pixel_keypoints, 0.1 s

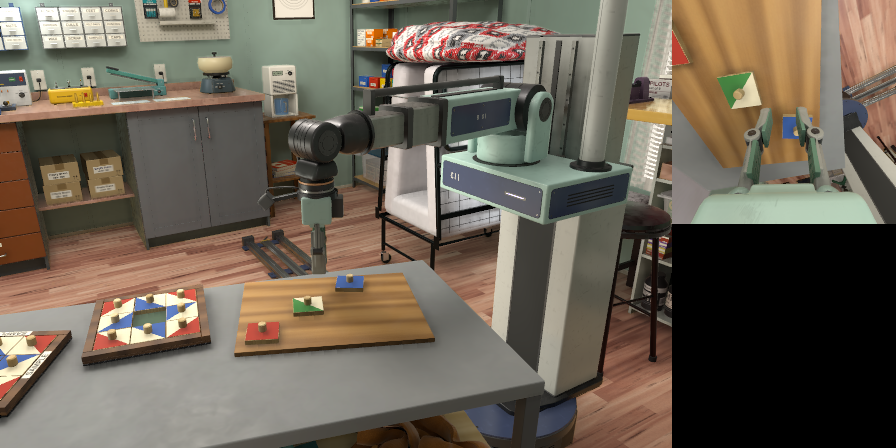R -31 70 986, 2 94 34, 2 -34 94, 31. Base. Camera 475, -3 -94 -34

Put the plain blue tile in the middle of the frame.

R506460517506558517508542516 B500500500
